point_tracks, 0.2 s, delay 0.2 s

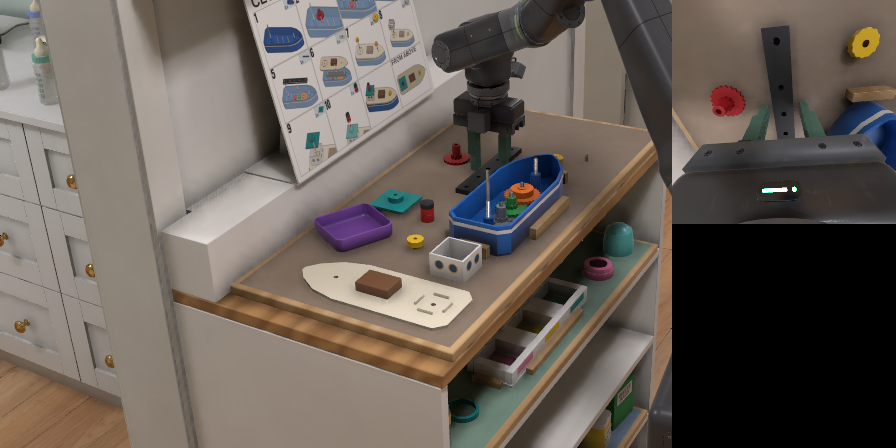R 262 -101 1911, 8 88 47, 82 21 -53, 42. Base. Camera 857, -8 -88 -47
0: (487.5, 98.1, 1.855)
1: (472.5, 160.5, 1.928)
2: (505.2, 167.1, 1.894)
base: (0.000, 0.000, 0.000)

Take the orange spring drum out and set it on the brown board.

0: (490.1, 71.8, 1.818)
1: (472.9, 136.2, 1.892)
2: (510.0, 143.1, 1.855)
